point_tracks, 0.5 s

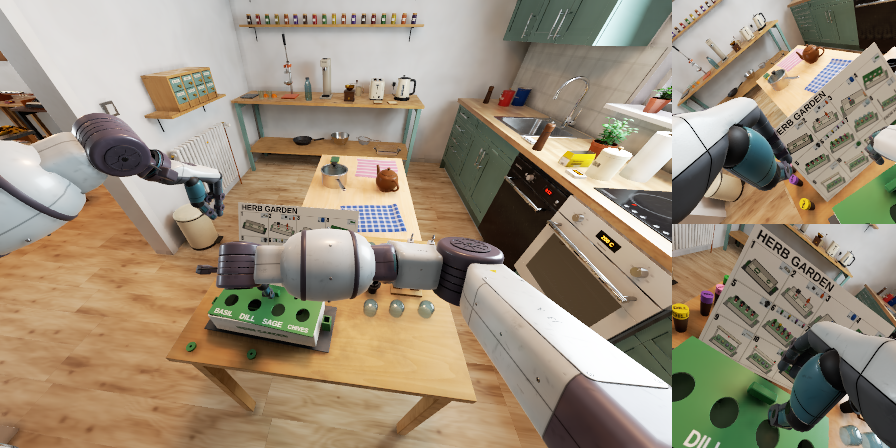R -179 173 665, 1 76 65, 20 -64 75, 55, tips 21 20 153, 34 96 155, 9 96 154. L -329 -34 610, -1 76 65, -32 61 -72, 0, tips 19 -48 152, 26 -64 155, 9 -54 86. Base. Camera 715, 0 -76 -65
0: (266.2, 254.0, 0.587)
1: (269.3, 292.2, 0.637)
2: (279.4, 271.2, 0.693)
3: (0.021, 0.020, 0.153)
4: (0.034, 0.096, 0.155)
5: (0.009, 0.096, 0.154)
10: (196.9, 170.3, 0.532)
11: (211.7, 212.6, 0.603)
12: (216.9, 208.4, 0.617)
13: (0.019, -0.048, 0.152)
14: (0.026, -0.064, 0.155)
15: (0.009, -0.054, 0.086)
base: (0.000, 0.000, 0.000)

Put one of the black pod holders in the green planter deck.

0: (310.3, 248.3, 0.584)
1: (312.5, 287.4, 0.633)
2: (314.4, 266.2, 0.690)
10: (197.5, 170.2, 0.532)
11: (212.1, 212.5, 0.603)
12: (217.4, 208.3, 0.617)
13: (0.021, -0.052, 0.152)
14: (0.026, -0.063, 0.154)
